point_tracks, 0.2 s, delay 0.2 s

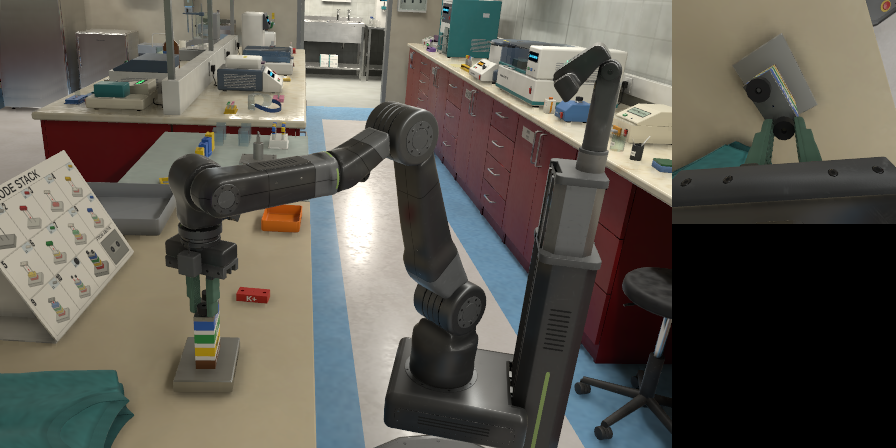R -225 140 1029, -4 93 37, 93 17 -33, 23. Base. Camera 664, 4 -93 -37
0: (200.0, 240.7, 0.985)
1: (192.1, 302.7, 1.036)
2: (213.8, 308.2, 1.022)
base: (0.000, 0.000, 0.000)

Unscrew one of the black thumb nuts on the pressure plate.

0: (200.2, 240.3, 0.986)
1: (192.0, 307.9, 1.019)
2: (213.4, 302.7, 1.039)
